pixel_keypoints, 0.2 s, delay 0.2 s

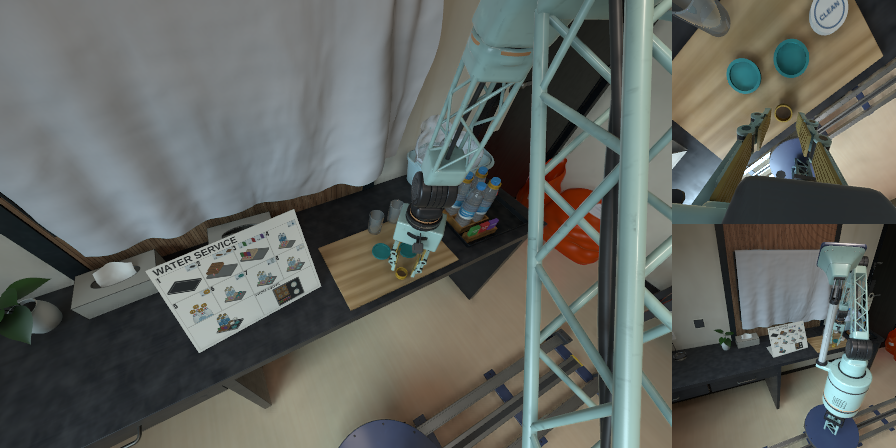R 228 140 872, 0 65 76, 92 29 -25, 53. Base. Camera 820, 0 -65 -76

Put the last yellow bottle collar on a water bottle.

R573535520557561517575571520 B500500500
